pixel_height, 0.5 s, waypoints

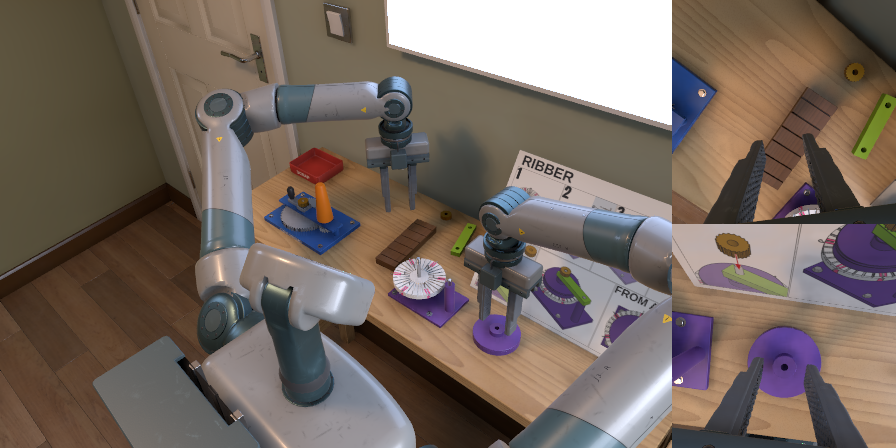R 206 894 762, 0 100 0, 70 0 -72, 46. L 49 835 1065, 0 100 -1, 100 0 2, 42. Camera 944, -7 63 77, 99 11 0

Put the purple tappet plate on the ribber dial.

R497319050 L399193086501561499500
